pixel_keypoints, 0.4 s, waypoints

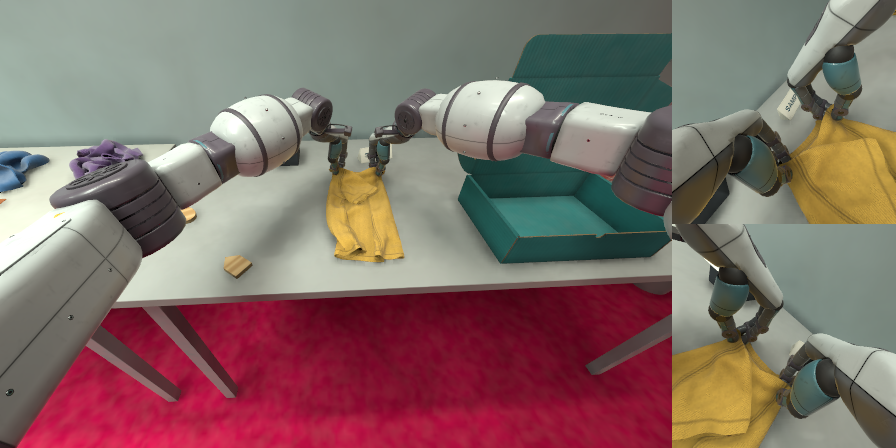R 139 -177 863, 0 74 67, -32 -64 70, 0, tips 23 53 151, 31 72 155, 6 67 153. L 0 -182 866, 0 74 67, -37 63 -69, 0, tips 24 -51 151, 31 -71 155, 6 -69 153. Base. Head -5 42. Camera 491, 0 -74 -67

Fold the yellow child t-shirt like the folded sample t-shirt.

R549351434544409448542404447t501520492i499483493m501493497 L498349430498406444500401444t501479491i499519493m500506498 B500500500 E500499
